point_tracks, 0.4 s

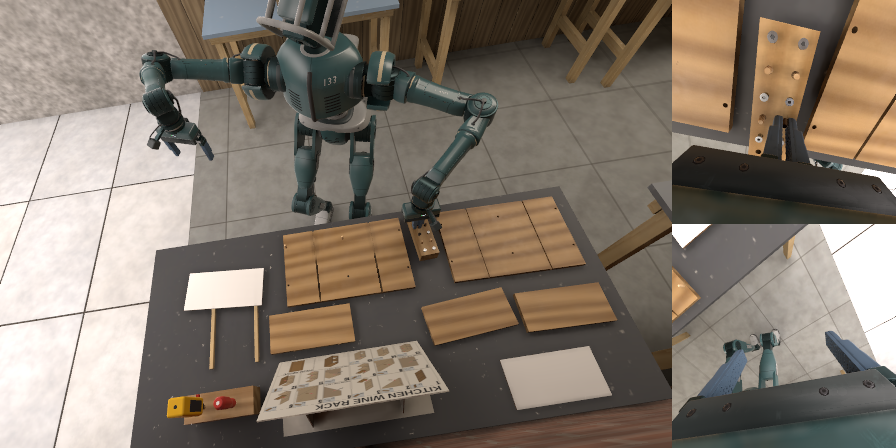R -455 -224 1102, 9 48 87, -97 -15 18, 110. L 274 3 1171, 8 48 87, -99 17 0, 6. Base. Camera 1105, -8 -48 -87
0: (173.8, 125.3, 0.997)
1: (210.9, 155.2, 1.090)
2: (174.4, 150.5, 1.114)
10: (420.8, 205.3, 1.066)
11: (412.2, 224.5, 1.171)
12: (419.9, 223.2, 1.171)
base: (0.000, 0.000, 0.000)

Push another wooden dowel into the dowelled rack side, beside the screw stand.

0: (173.9, 125.4, 0.997)
1: (210.9, 155.3, 1.089)
2: (174.4, 150.6, 1.113)
10: (421.2, 204.5, 1.062)
11: (413.2, 223.7, 1.166)
12: (419.1, 222.7, 1.167)
